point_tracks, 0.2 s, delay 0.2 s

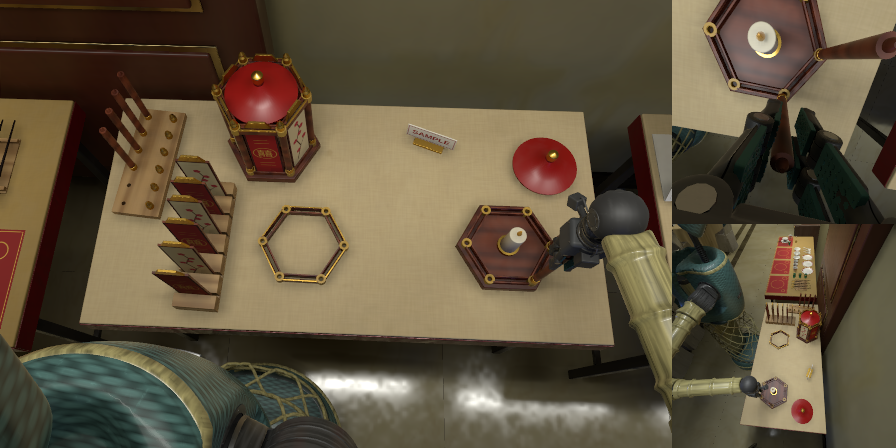R 454 65 1068, 2 33 94, 99 12 -6, 16. Base. Camera 1252, -1 -34 -94
0: (587.0, 237.1, 0.955)
1: (552.3, 254.4, 1.069)
2: (570.7, 256.6, 1.067)
base: (0.000, 0.000, 0.000)

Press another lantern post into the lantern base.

0: (588.1, 237.6, 0.956)
1: (557.4, 255.4, 1.070)
2: (567.5, 256.6, 1.068)
